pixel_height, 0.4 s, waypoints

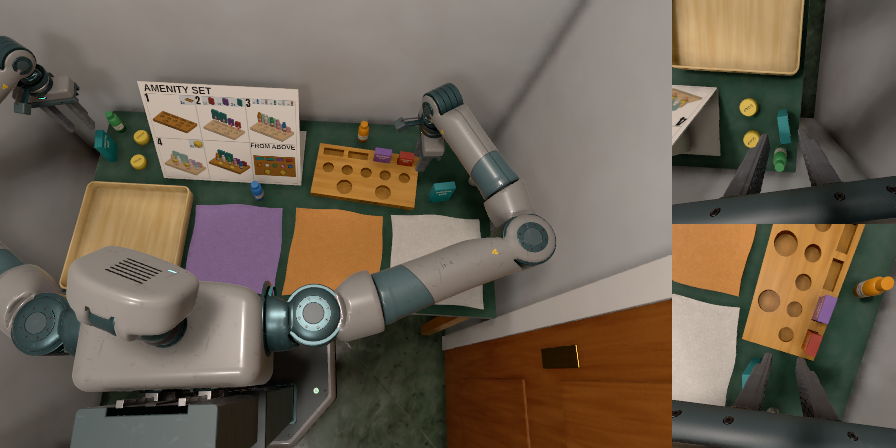R 232 1023 557, 0 100 1, -1 -1 100, 36. L -696 982 641, 0 100 0, -99 0 -15, 44. Base. Camera 1161, 0 94 34, 100 0 0

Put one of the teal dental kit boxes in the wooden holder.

R445177127499496500500
